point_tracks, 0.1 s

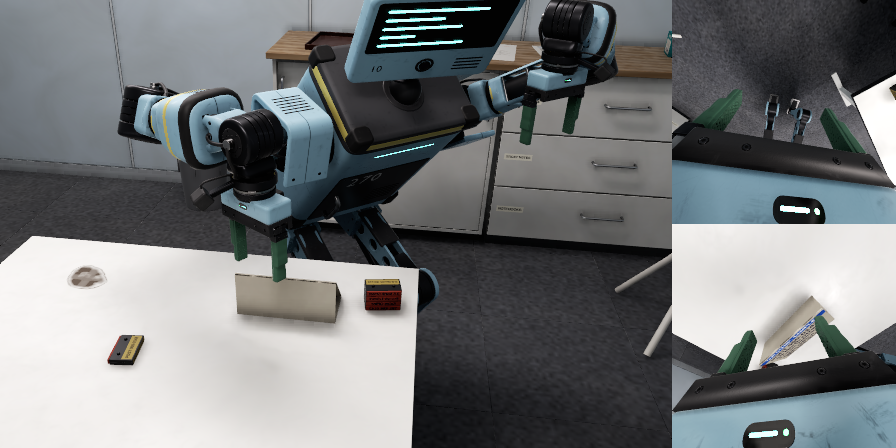R -121 60 1011, 0 89 46, -73 -32 61, 82. L 407 -176 1232, -2 89 46, -84 24 -49, 110. Camera 652, 2 -89 -46
0: (254.0, 192.1, 0.956)
1: (280.2, 273.1, 0.980)
2: (238.0, 250.3, 1.042)
10: (557.9, 69.0, 1.177)
11: (523.1, 137.0, 1.201)
12: (569.1, 125.7, 1.264)

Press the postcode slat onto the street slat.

0: (209.7, 205.4, 0.943)
1: (229.5, 290.3, 0.960)
2: (203.3, 260.7, 1.036)
10: (558.0, 69.0, 1.177)
11: (523.2, 137.1, 1.201)
12: (569.2, 125.7, 1.264)
